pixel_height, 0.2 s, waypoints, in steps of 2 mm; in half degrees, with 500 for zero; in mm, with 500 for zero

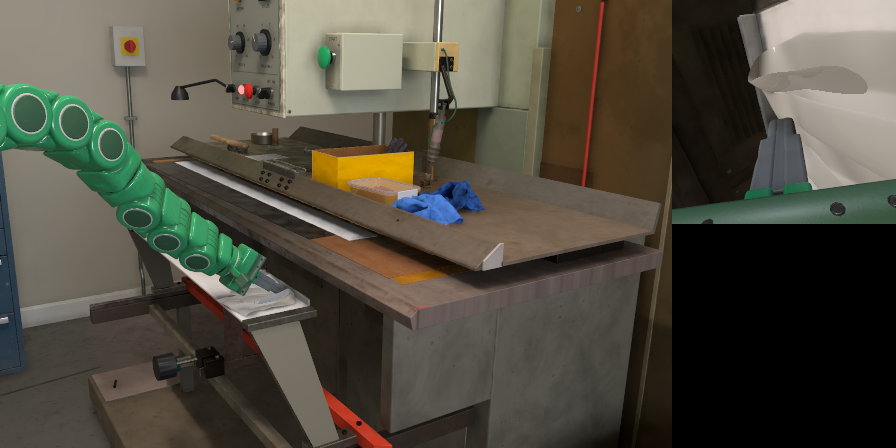R -129 518 1404, 69 58 43, -50 81 -31, 0. Camera 1295, 0 25 97, 100 -1 0

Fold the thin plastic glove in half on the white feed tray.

R273288388500500500500
